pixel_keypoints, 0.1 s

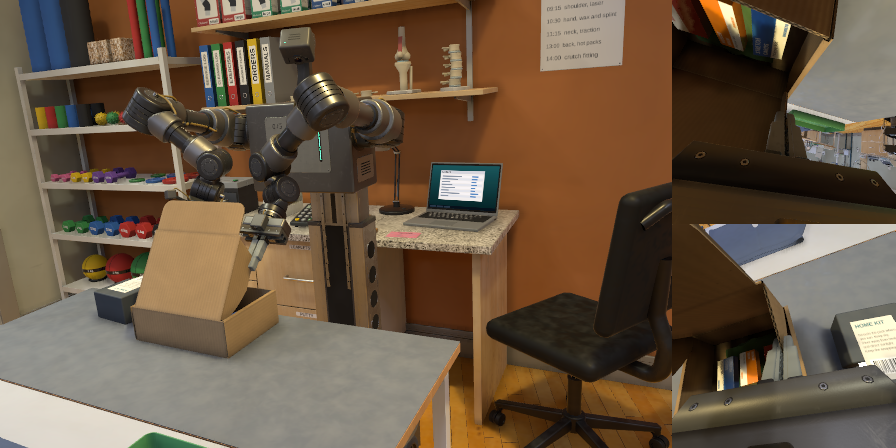R -412 80 1371, -32 81 -49, -85 -2 52, 2. L -196 93 1261, -28 81 -51, 91 7 -40, 2. Base. Camera 546, -7 -97 -24

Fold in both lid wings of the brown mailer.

R357490500337548502333547499 L432497500423561496405558504 B500500500
